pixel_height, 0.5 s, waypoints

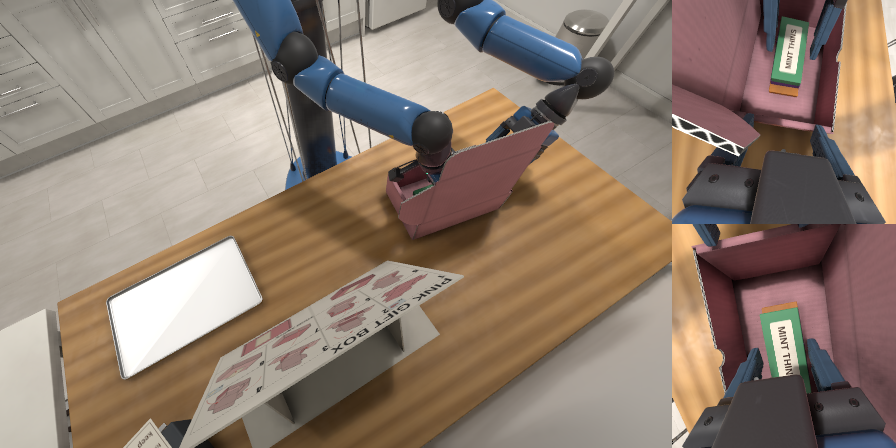R 216 633 443, 31 94 12, 36 0 -93, 63. L 351 607 497, -51 84 -18, -34 0 94, 80. Base. Camera 692, -6 87 48, 100 6 0

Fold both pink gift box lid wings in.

R427173123508526494472 L494161081499499500501 B500500500
